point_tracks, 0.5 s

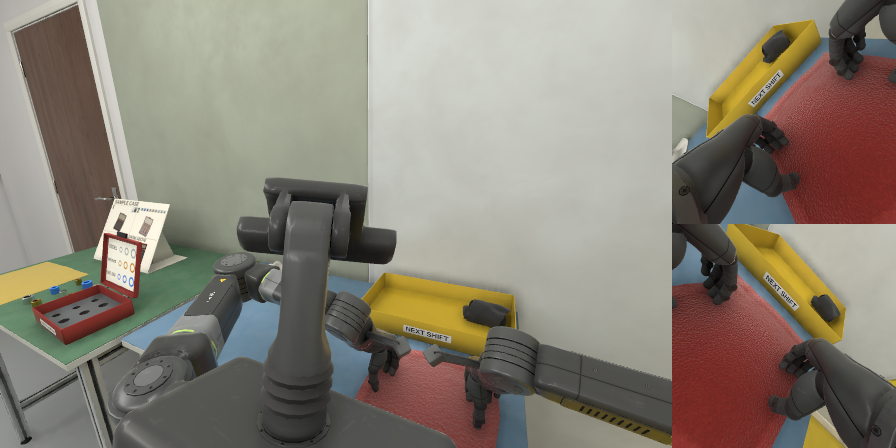R 264 349 588, 3 96 27, 27 -27 92, 43, tips 15 18 125, 21 76 125, 4 77 125, -12 77 122, -28 79 109. L 103 332 671, 3 96 27, -64 23 -73, 44, tips 15 -17 124, 21 -76 125, 4 -77 125, -13 -77 122, -27 -79 110. Base. Camera 523, -3 -96 -27
0: (480.2, 353.3, 0.555)
1: (476.6, 421.2, 0.558)
2: (471.8, 393.8, 0.617)
3: (0.015, 0.018, 0.125)
4: (0.021, 0.076, 0.125)
5: (0.004, 0.077, 0.125)
6: (-0.012, 0.077, 0.122)
7: (-0.028, 0.079, 0.109)
10: (383.2, 328.0, 0.638)
11: (374.2, 385.2, 0.647)
12: (390.0, 367.7, 0.694)
13: (0.015, -0.017, 0.124)
14: (0.021, -0.076, 0.125)
15: (0.004, -0.077, 0.125)
16: (-0.013, -0.077, 0.122)
17: (-0.027, -0.079, 0.110)
base: (0.000, 0.000, 0.000)

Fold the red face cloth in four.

0: (479.5, 356.0, 0.557)
1: (475.6, 421.7, 0.564)
2: (471.5, 397.7, 0.615)
3: (0.015, 0.023, 0.125)
4: (0.021, 0.071, 0.125)
5: (0.004, 0.072, 0.125)
6: (-0.012, 0.072, 0.122)
7: (-0.028, 0.075, 0.109)
10: (383.1, 330.1, 0.640)
11: (375.2, 385.7, 0.652)
12: (388.9, 370.5, 0.693)
13: (0.015, -0.022, 0.124)
14: (0.022, -0.071, 0.125)
15: (0.004, -0.071, 0.125)
16: (-0.013, -0.072, 0.122)
17: (-0.027, -0.076, 0.110)
